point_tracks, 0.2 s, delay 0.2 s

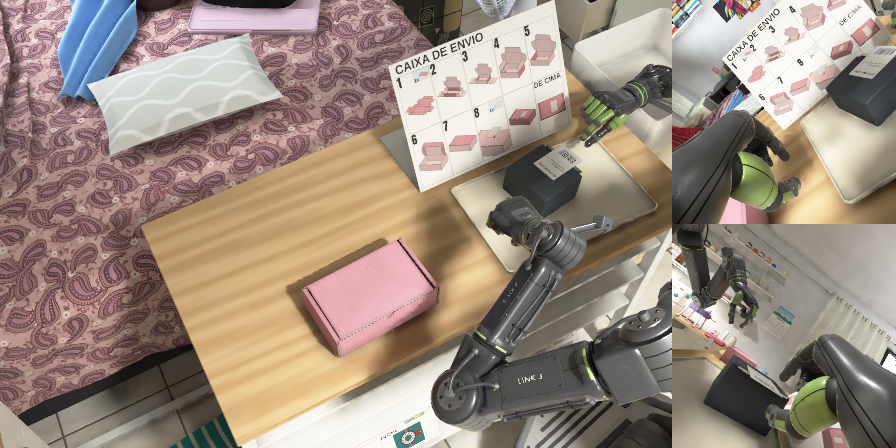R 552 -187 1643, -65 73 20, -49 -20 -85, 18, tips 15 23 124, 15 70 125, 6 43 74, -10 40 66, -22 39 60. L 336 15 1436, -3 39 92, 34 87 -35, 10, tips 16 -29 124, 15 -65 125, 6 -44 74, -10 -40 66, -21 -39 59. Base. Camera 1347, -5 -58 -81
0: (626.7, 95.8, 1.619)
1: (588.6, 140.3, 1.659)
2: (585.0, 135.1, 1.627)
3: (0.015, 0.023, 0.124)
4: (0.015, 0.070, 0.125)
5: (0.006, 0.043, 0.074)
6: (-0.010, 0.040, 0.066)
7: (-0.022, 0.039, 0.060)
10: (526.9, 205.4, 1.325)
11: (513.8, 237.9, 1.430)
12: (507.0, 224.0, 1.441)
13: (0.016, -0.029, 0.124)
14: (0.015, -0.065, 0.125)
15: (0.006, -0.044, 0.074)
16: (-0.010, -0.040, 0.066)
17: (-0.021, -0.039, 0.059)
base: (0.000, 0.000, 0.000)

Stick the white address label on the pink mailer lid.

0: (621.5, 100.4, 1.617)
1: (583.5, 144.8, 1.658)
2: (579.8, 139.7, 1.625)
4: (0.015, 0.069, 0.125)
5: (0.007, 0.043, 0.074)
6: (-0.010, 0.040, 0.067)
7: (-0.021, 0.039, 0.060)
10: (526.9, 205.3, 1.325)
11: (513.8, 237.8, 1.430)
12: (507.0, 223.9, 1.441)
13: (0.015, -0.029, 0.124)
14: (0.015, -0.064, 0.125)
